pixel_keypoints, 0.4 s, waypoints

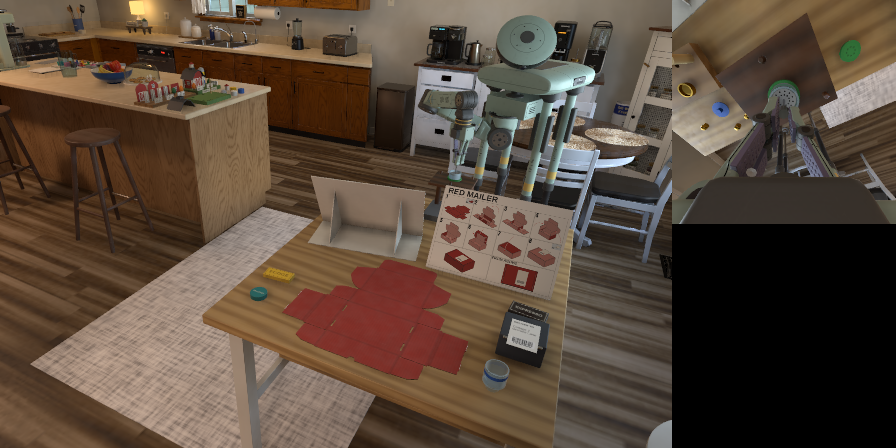R 502 -266 1916, -2 88 48, -55 -41 73, 11. Base. Camera 927, 2 -88 -48

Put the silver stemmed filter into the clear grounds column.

R624364502621406505618405500 B500500500
